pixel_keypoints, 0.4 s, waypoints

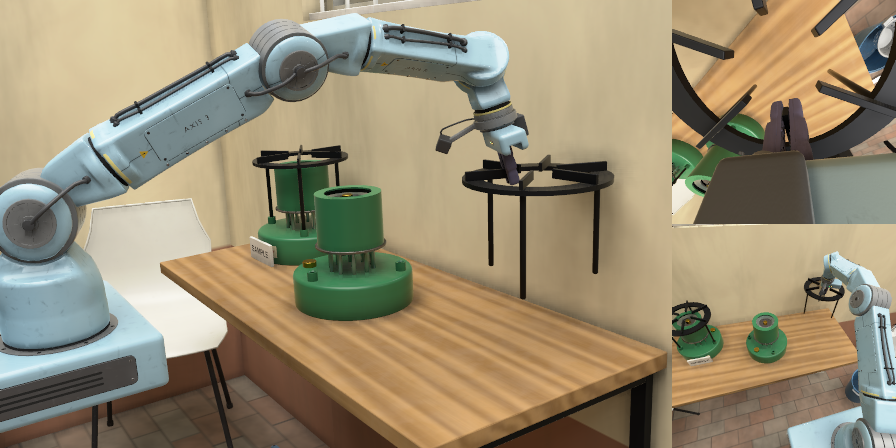R 292 -80 1231, 32 91 25, 8 24 -97, 6. Base. Camera 533, -7 -97 -24

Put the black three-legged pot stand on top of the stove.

R587242554607340547607342552 B500500500
